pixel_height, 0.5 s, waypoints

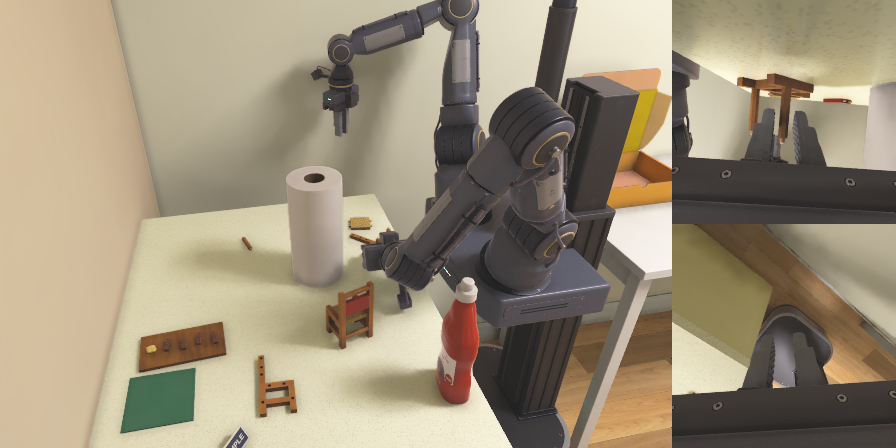R 6 548 1379, 0 100 0, 58 0 82, 18. L 83 643 930, -17 42 89, -98 1 -19, 18. Base. Camera 686, -1 53 85, 100 2 0

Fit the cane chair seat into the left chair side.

R345136142500484511540 L380239072500500500500 B500500500
